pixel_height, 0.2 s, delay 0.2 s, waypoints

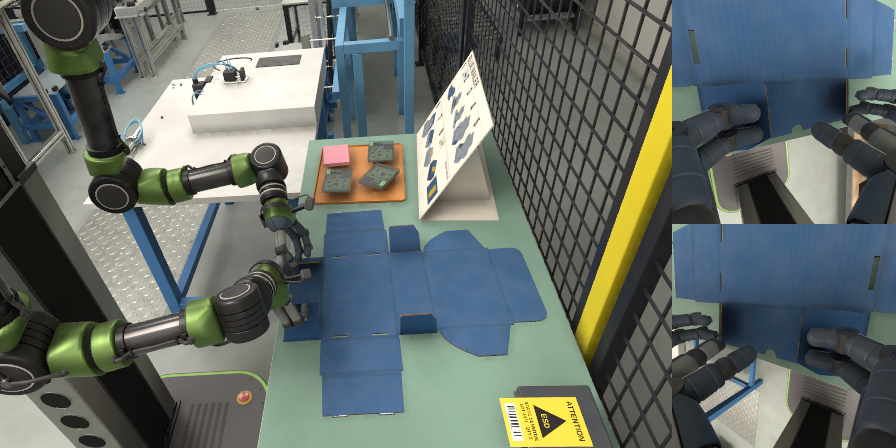R -148 733 656, 31 83 46, 18 42 -89, 44, tips 0 -33 129, 12 28 130, -12 27 132. L -150 733 753, 32 83 -46, -17 -43 -89, 44, tips 0 33 129, 12 -29 130, -12 -26 131. Base. Camera 788, -6 64 77, 100 10 0

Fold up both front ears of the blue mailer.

R298294055506498498505t500500500i500504500m500507499 L299263056494502499503t500500500i500497500m500494500 B499500500
